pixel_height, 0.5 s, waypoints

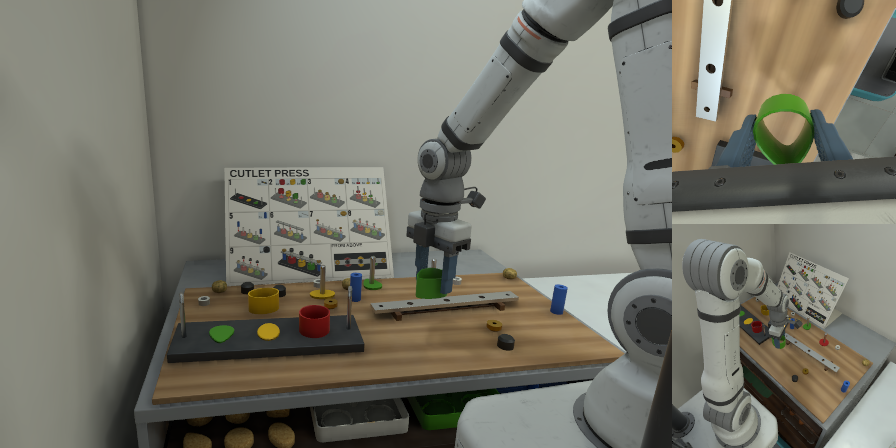R 189 334 776, 1 100 1, 57 0 -82, 52. Base. Camera 469, 1 29 96, 100 -3 0

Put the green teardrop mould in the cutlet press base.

R334264165499440501489 B500500500
